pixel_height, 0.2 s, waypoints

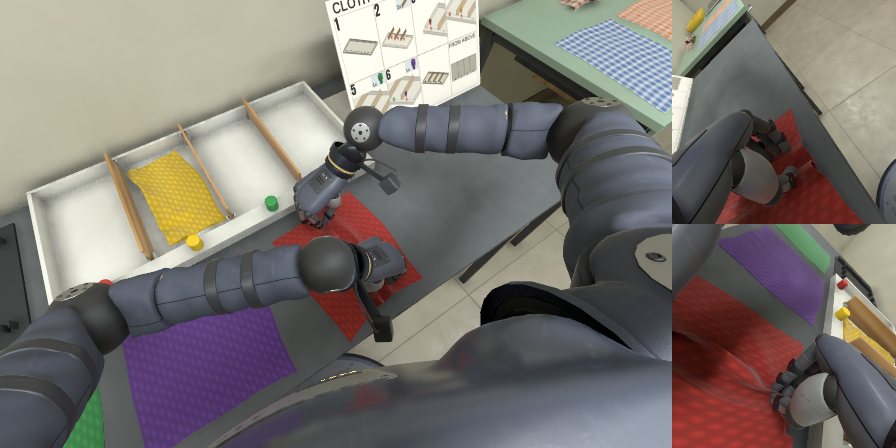R -34 570 330, -2 100 -1, -84 -2 -54, 0, tips 15 33 123, 20 48 125, 4 45 124, -13 47 122, -27 49 109. L 80 570 198, -2 100 -1, -84 -2 -55, 21, tips 17 -36 120, 21 -70 124, 4 -74 124, -13 -75 122, -28 -77 109. Base. Head -22 60. Camera 579, 0 87 50, 100 0 0

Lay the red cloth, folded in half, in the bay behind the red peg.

R319223008t501510497i500496498m500498499r500500500l500500500 L376284008500500500479t501484494i500514497m500510498r500507500l500507500 B500500500 E501500
